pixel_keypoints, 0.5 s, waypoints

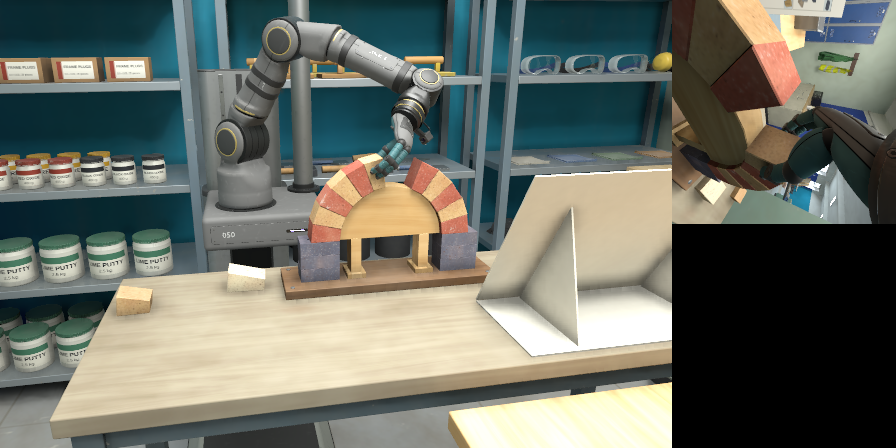R 73 -104 982, -71 70 9, 18 31 -93, 45, tips 13 9 105, 18 67 105, 4 67 105. Base. Camera 423, -1 -95 -30

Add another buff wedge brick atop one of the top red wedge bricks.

R590327493539389499549401487t500493500i500507500m500507500 B500500500
